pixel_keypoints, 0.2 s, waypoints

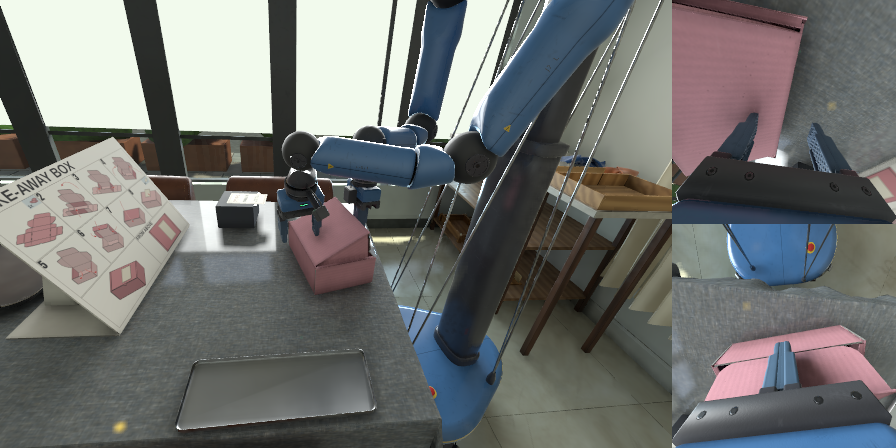R 61 8 813, -7 88 48, 39 46 -80, 0. L -88 20 748, -10 72 69, -93 19 -32, 70. Base. Camera 489, 7 -87 -48

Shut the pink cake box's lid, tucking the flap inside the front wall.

R524440497517500501521507493 L466456505444519501483509505 B500500500
